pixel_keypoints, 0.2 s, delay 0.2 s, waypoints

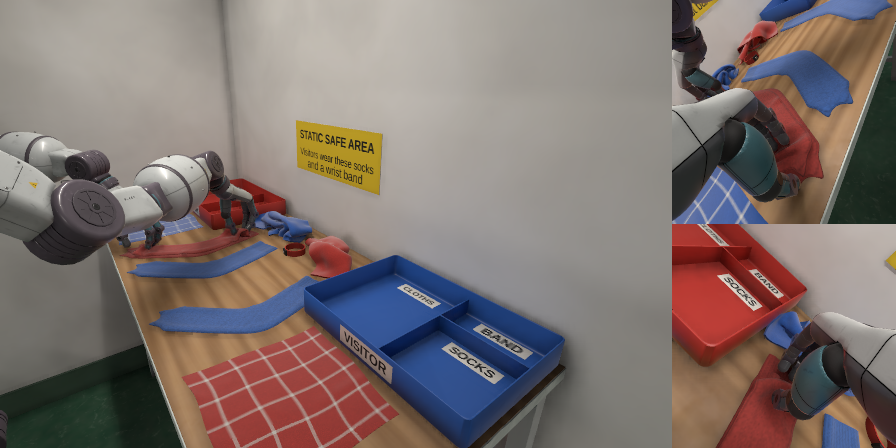R -319 12 1205, 0 93 36, 60 -28 75, 26, tips 22 36 153, 30 86 154, 6 80 154. L -591 54 1090, -2 93 36, -100 -3 3, 48, tips 22 -24 153, 30 -92 155, 6 -93 155. Base. Camera 477, 1 -93 -36

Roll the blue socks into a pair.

R400431465395489460412481472t500491500i500503500m500509500 L292446479292505480309505480t500492499i500506499m500504499 B500500500
